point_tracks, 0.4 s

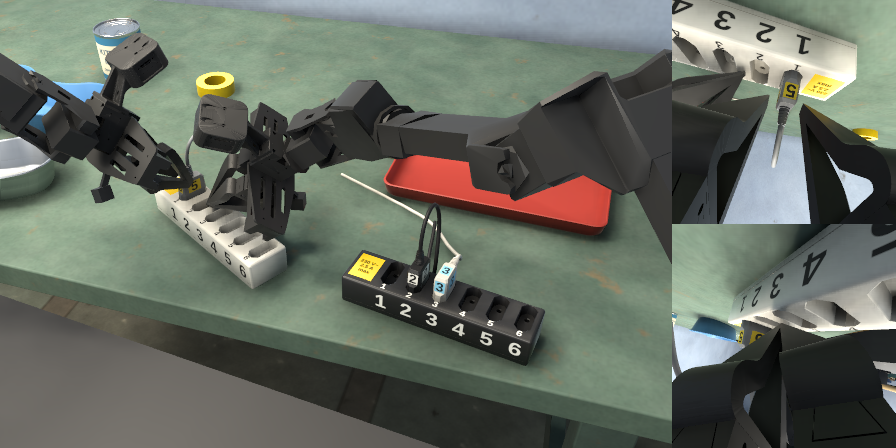R -141 -27 796, -74 33 59, 2 88 -47, 0. L -182 -59 802, 54 26 80, -67 -44 59, 27. Camera 1322, -2 -78 -62
0: (285.3, 159.5, 0.725)
1: (213.2, 192.3, 0.800)
2: (212.1, 207.3, 0.791)
10: (93.5, 134.0, 0.706)
11: (167.3, 164.0, 0.816)
12: (189.0, 180.2, 0.788)

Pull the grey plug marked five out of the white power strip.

0: (284.3, 160.0, 0.726)
1: (211.9, 192.1, 0.801)
2: (210.7, 207.2, 0.792)
10: (99.3, 140.9, 0.713)
11: (171.5, 169.3, 0.823)
12: (193.2, 185.6, 0.796)
